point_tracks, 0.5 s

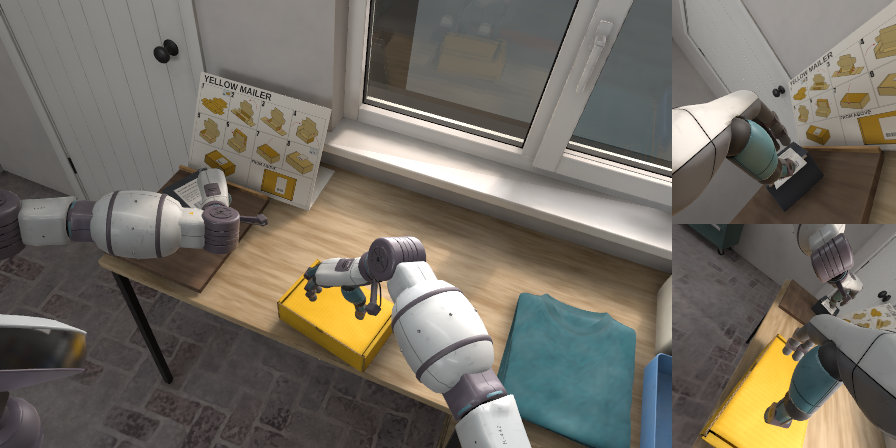R 1 175 1175, 0 62 78, -89 -36 29, 93, tips 21 1 153, 30 115 155, 6 115 154. L -314 -77 1370, -23 12 96, 27 96 -6, 24, tips 21 -36 154, 30 -80 155, 6 -81 154. Base. Camera 1895, 3 -67 -75
0: (335.4, 271.9, 1.082)
1: (358.4, 311.9, 1.159)
2: (313.5, 291.6, 1.192)
3: (0.021, 0.001, 0.153)
4: (0.030, 0.115, 0.155)
5: (0.006, 0.115, 0.154)
10: (214.7, 184.5, 1.255)
11: (216.3, 201.6, 1.369)
12: (211.9, 185.2, 1.372)
13: (0.021, -0.036, 0.154)
14: (0.030, -0.080, 0.155)
15: (0.006, -0.081, 0.154)
base: (0.000, 0.000, 0.000)

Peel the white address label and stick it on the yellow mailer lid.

0: (335.3, 271.9, 1.082)
1: (358.5, 312.0, 1.159)
2: (313.3, 291.5, 1.192)
4: (0.030, 0.115, 0.154)
5: (0.006, 0.114, 0.154)
10: (215.6, 193.6, 1.281)
11: (216.7, 209.3, 1.395)
12: (212.4, 193.4, 1.398)
13: (0.021, -0.035, 0.154)
15: (0.006, -0.080, 0.155)
